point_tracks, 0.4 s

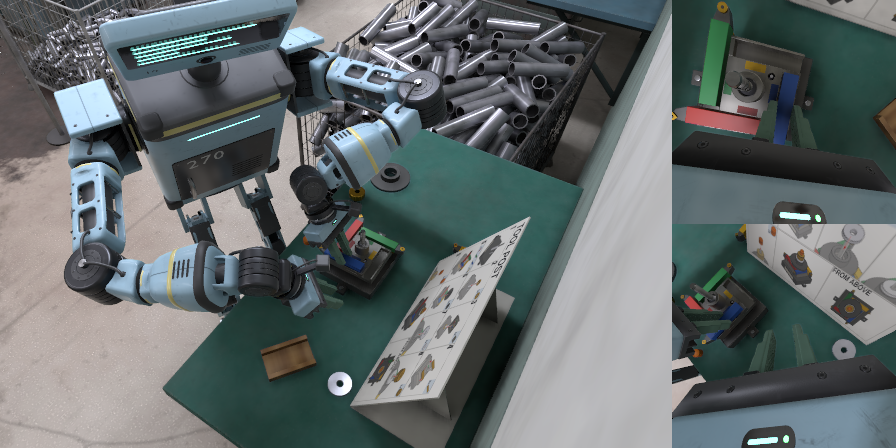R -6 148 992, 61 31 73, 36 71 -61, 25. L 18 74 1155, 37 75 54, -53 65 -54, 20. Base. Camera 1003, -1 -64 -76
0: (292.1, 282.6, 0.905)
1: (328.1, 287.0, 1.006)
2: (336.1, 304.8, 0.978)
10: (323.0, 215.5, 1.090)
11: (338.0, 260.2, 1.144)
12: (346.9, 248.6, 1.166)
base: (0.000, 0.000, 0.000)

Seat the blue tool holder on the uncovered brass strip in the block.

0: (291.9, 282.6, 0.905)
1: (327.9, 287.0, 1.006)
2: (335.9, 304.8, 0.978)
10: (323.0, 215.5, 1.090)
11: (336.3, 262.4, 1.140)
12: (348.5, 246.4, 1.170)
